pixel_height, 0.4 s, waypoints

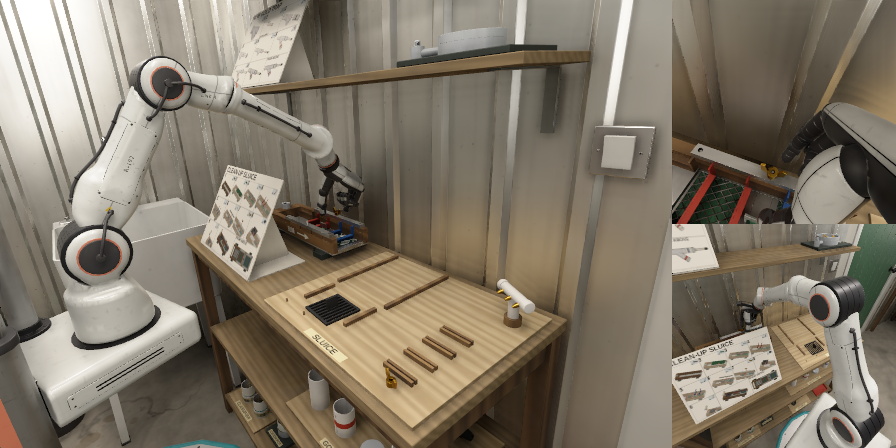R -28 364 1211, -27 93 26, 83 9 54, 46, tips 22 20 177, 22 113 178, 9 62 105, -14 57 94, -30 55 84. Base. Camera 483, -2 33 94, 100 7 0

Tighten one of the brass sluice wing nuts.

R334207121507499509501t500499500i500500500m500500500r500500500l500500500 B500500500
